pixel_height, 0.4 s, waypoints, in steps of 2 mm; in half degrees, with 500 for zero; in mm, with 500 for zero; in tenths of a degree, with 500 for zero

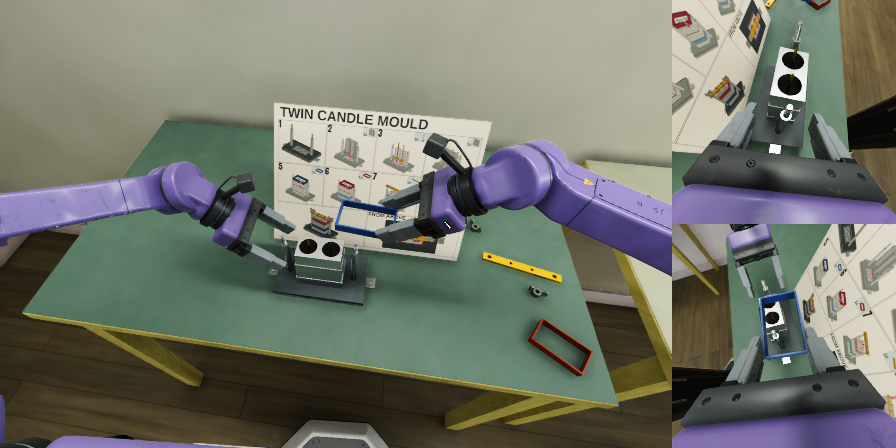R 89 437 335, -72 67 18, 25 0 97, 58. L -104 533 344, 74 66 -10, -13 0 -99, 74. Base. Camera 1494, 0 80 60, 100 0 0

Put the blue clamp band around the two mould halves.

R340232513500489501490 L282245480500501499500 B500500500
